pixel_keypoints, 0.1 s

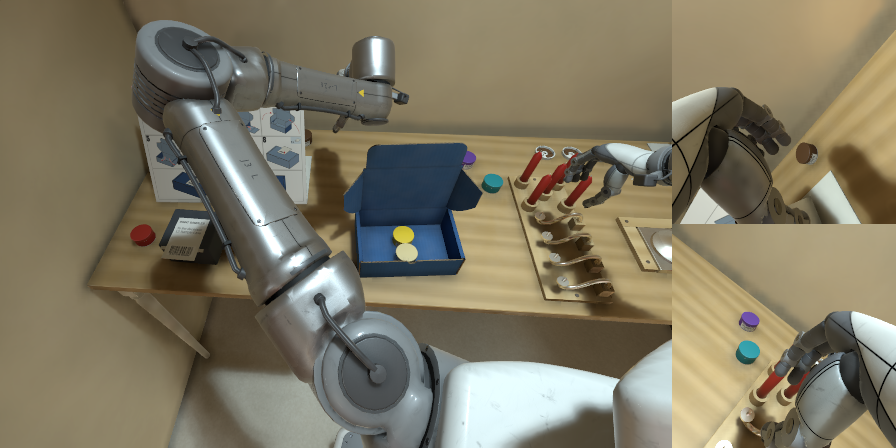R 510 -73 722, -9 52 85, -11 -85 52, 48, tips 13 19 134, 25 83 135, 7 83 135, -12 83 132. L 9 -261 842, -38 53 76, -4 81 -59, 67, tips 12 -9 134, 25 -92 136, 7 -92 136, -11 -93 131. Base. Camera 743, -1 -59 -81

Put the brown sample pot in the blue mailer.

R787386500749465502735430498t500500500i500500500m500500500r500500500 L531283565500351549503316550t500500500i500500500r500500500 B500500500
